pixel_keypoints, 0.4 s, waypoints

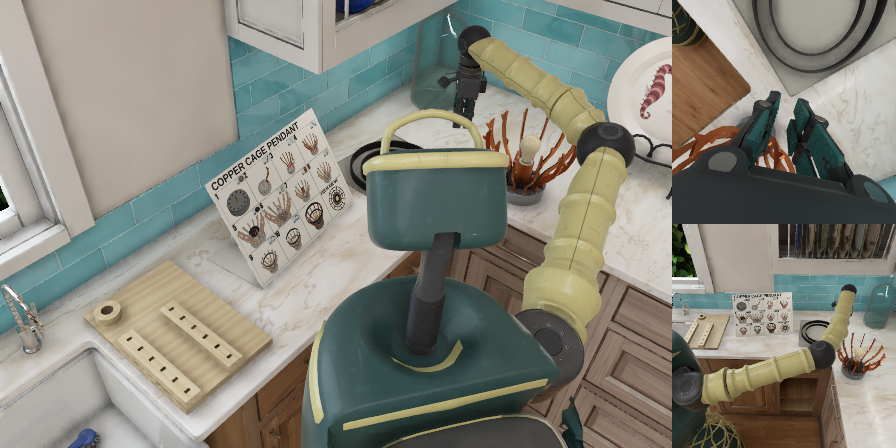R 358 -297 1744, -1 75 66, 7 -66 75, 21. Base. Camera 1143, 1 -75 -66

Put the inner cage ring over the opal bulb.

R611309532612368534600359528 B500500499
